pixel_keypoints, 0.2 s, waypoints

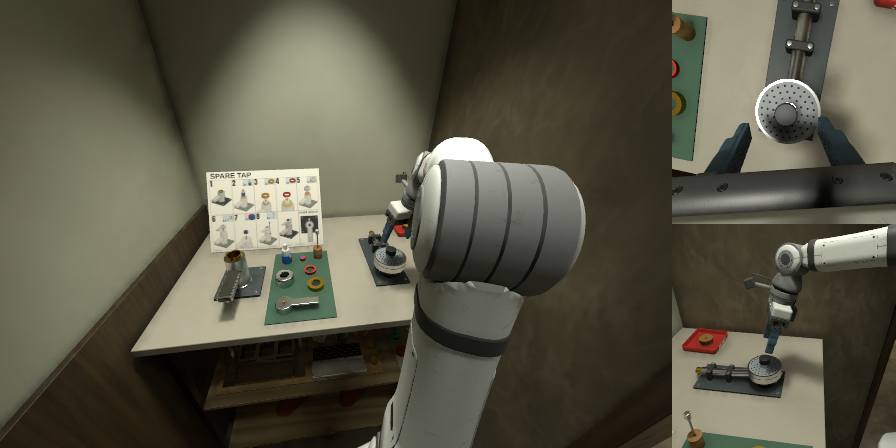R 179 35 674, -17 71 68, 93 -13 35, 70. Base. Camera 1369, 0 -87 -49

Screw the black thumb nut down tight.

R583474466548517483573511487 B500500500
